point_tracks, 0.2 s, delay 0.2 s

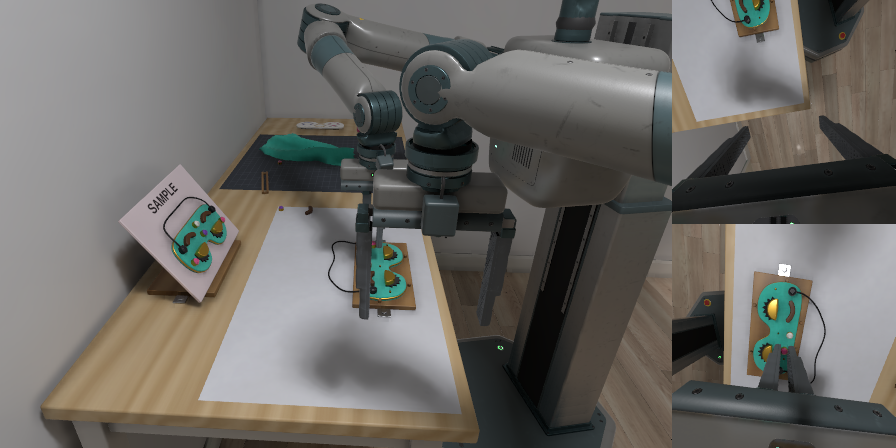R 75 33 900, 1 88 47, -100 -2 6, 13. L 104 100 526, 0 89 46, 100 4 -8, 128. Base. Camera 516, 0 -88 -47
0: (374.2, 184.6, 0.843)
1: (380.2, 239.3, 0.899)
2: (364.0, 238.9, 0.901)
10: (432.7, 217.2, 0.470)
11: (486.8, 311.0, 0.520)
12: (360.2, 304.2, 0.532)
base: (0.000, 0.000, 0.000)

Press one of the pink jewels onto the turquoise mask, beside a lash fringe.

0: (392.2, 214.2, 0.753)
1: (394.0, 273.3, 0.808)
2: (382.9, 272.9, 0.810)
10: (432.7, 217.2, 0.470)
11: (486.7, 311.0, 0.520)
12: (360.1, 304.2, 0.532)
